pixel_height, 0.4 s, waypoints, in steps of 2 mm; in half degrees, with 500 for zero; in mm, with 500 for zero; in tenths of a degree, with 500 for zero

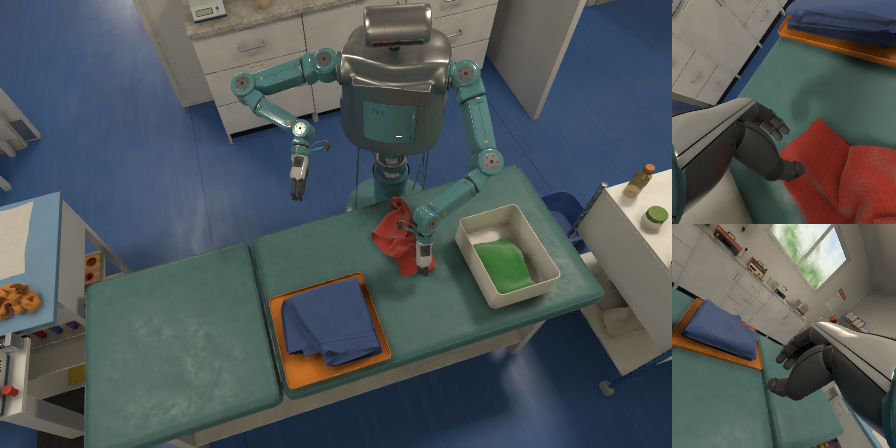R -213 1290 963, -8 92 -38, -19 -39 -90, 26, tips 15 27 124, 21 67 126, 4 68 125. L 199 1487 786, -2 95 30, -8 -30 95, 50, tips 15 -14 124, 21 -79 126, 4 -79 126. Base. Camera 2253, -6 84 54, 100 7 0

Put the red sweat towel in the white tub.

R300193481500500500499t500500500i500499500m500500500 L418268363503492500500t500500500m500500500 B500500500
